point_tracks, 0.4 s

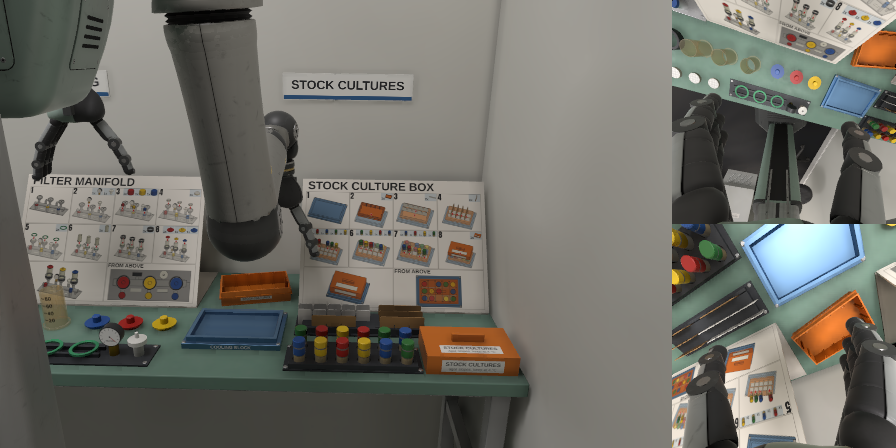R -113 41 1029, -1 95 31, -91 -14 40, 126, tips 0 -75 145, 23 74 147, 0 74 147, -23 74 147. L -465 -105 914, -1 95 31, 98 -5 18, 126, tips 0 76 145, 23 -74 147, 0 -74 147, -23 -74 147. Base. Camera 529, 1 -95 -32
0: (279.3, 186.6, 0.991)
1: (312.1, 248.0, 1.000)
2: (251.5, 237.3, 1.058)
3: (0.000, -0.075, 0.145)
4: (0.023, 0.074, 0.147)
5: (0.000, 0.074, 0.147)
6: (-0.023, 0.074, 0.147)
10: (74.5, 100.1, 0.877)
11: (126.0, 165.6, 0.928)
12: (41.3, 167.6, 0.901)
13: (0.000, 0.076, 0.145)
14: (0.023, -0.074, 0.147)
15: (0.000, -0.074, 0.147)
16: (-0.023, -0.074, 0.147)
base: (0.000, 0.000, 0.000)

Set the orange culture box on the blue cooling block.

0: (268.8, 194.8, 1.032)
1: (288.7, 258.6, 1.015)
2: (254.2, 238.8, 1.125)
10: (74.4, 100.2, 0.877)
11: (126.0, 165.6, 0.928)
12: (41.3, 167.7, 0.901)
